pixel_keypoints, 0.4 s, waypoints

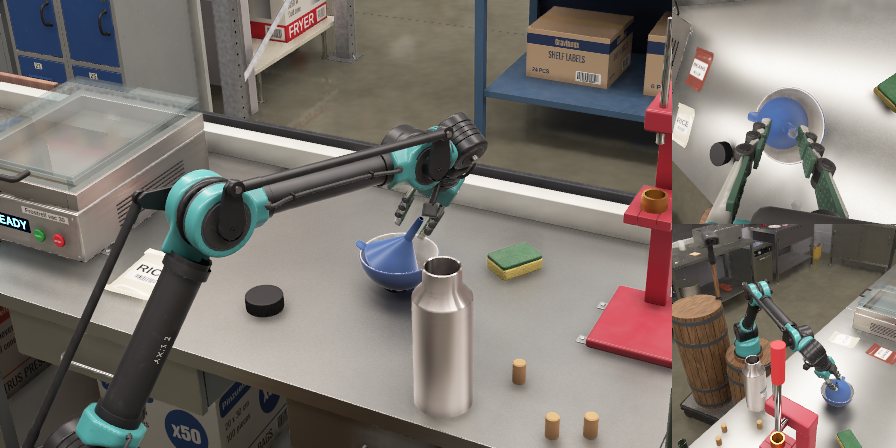R 148 -3 2141, -26 56 79, 85 52 -8, 39. Camera 1204, -6 -87 -49

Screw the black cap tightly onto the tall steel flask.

R600432494565474494593500494
